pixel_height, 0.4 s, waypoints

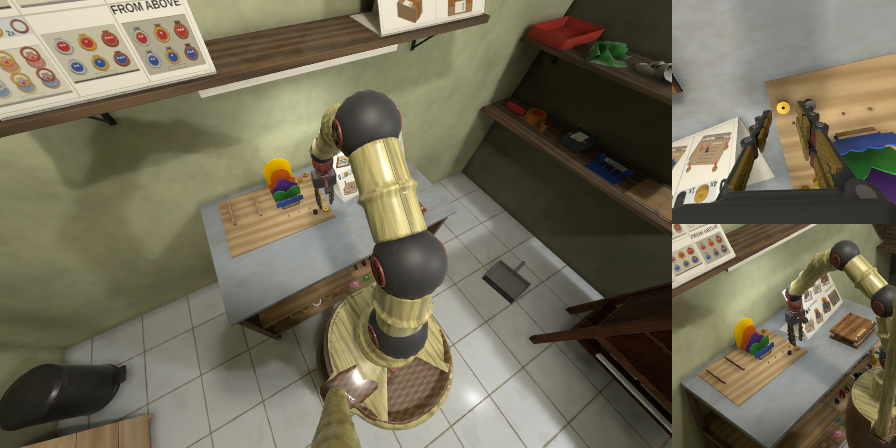R -46 793 616, 0 100 1, -96 0 -27, 38. Base. Camera 870, 0 85 53, 100 0 0

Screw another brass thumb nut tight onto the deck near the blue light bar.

R325206034500500500500 B500500500
